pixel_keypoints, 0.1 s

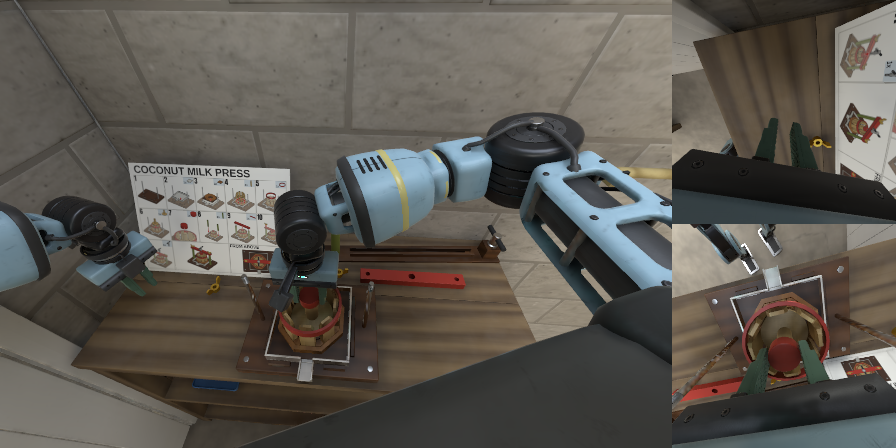R -53 145 511, 0 71 71, -100 -5 5, 41. L -432 139 579, -1 71 70, 45 -63 64, 18. Base. Head -16 45. Camera 617, 0 -71 -71

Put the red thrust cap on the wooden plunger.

R467553502492609500454605503 L278540500
